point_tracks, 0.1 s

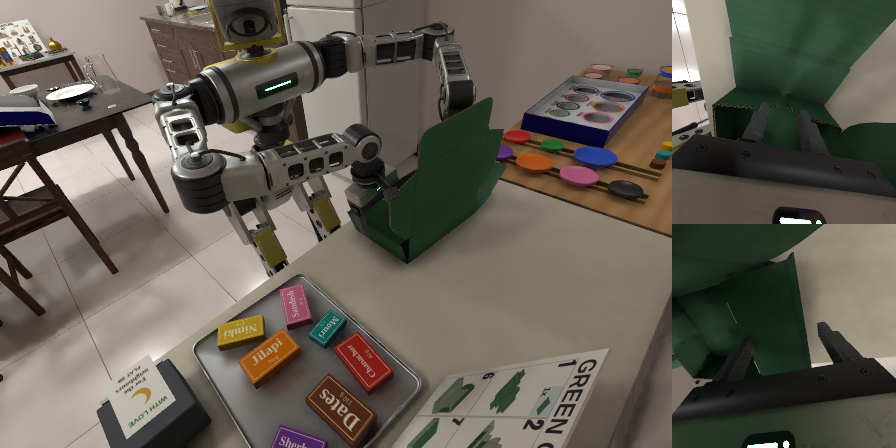R 102 -15 806, 27 65 71, -73 61 -29, 90. L 302 -131 921, 11 77 63, 63 43 -64, 39. Base. Camera 604, -10 -76 -64
0: (369.1, 177.8, 0.721)
1: (395.6, 202.4, 0.822)
2: (362.5, 231.3, 0.790)
10: (454.1, 130.6, 0.845)
11: (459.2, 177.2, 0.902)
12: (440.1, 169.5, 0.940)
base: (0.000, 0.000, 0.000)

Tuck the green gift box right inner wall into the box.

0: (374.6, 177.3, 0.742)
1: (397.7, 207.7, 0.835)
2: (368.7, 230.7, 0.801)
10: (453.8, 133.6, 0.851)
11: (458.2, 179.6, 0.909)
12: (439.2, 171.4, 0.947)
